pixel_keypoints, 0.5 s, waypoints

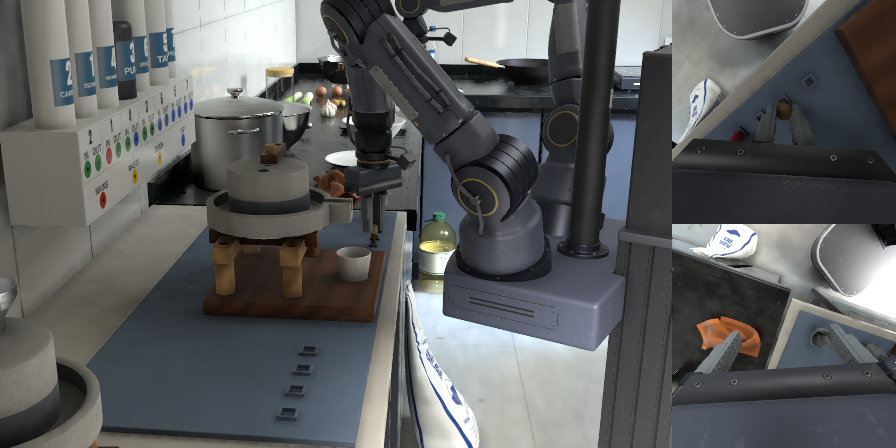R 165 -265 1913, 0 95 30, 29 29 -91, 110. L 73 2 1690, 1 95 30, -79 19 -59, 17. Base. Camera 565, 0 -95 -30

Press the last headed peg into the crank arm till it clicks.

R574240500 L535384491531475494538471488 B500500500
